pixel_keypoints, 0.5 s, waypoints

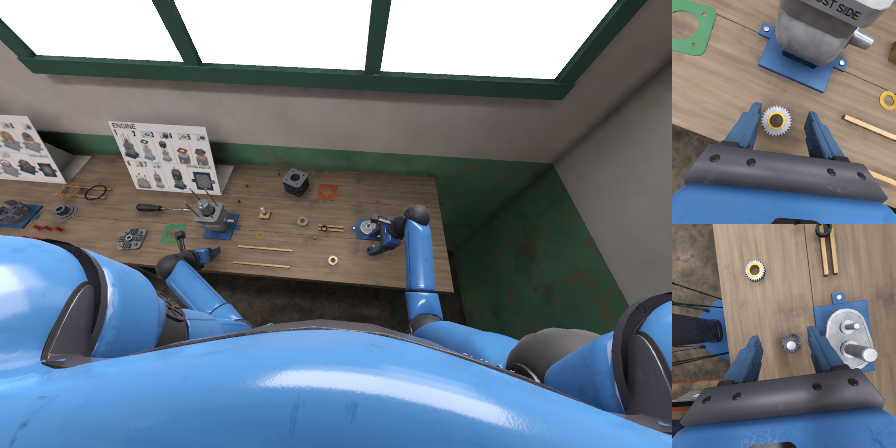R 140 75 846, -46 43 78, 5 -86 50, 64. L -504 109 885, -8 -8 99, 99 -12 7, 62. Base. Head 5 60. Camera 860, 0 -50 -87

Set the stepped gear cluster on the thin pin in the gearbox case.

R560520492532540504540513499 B500500500 E500499
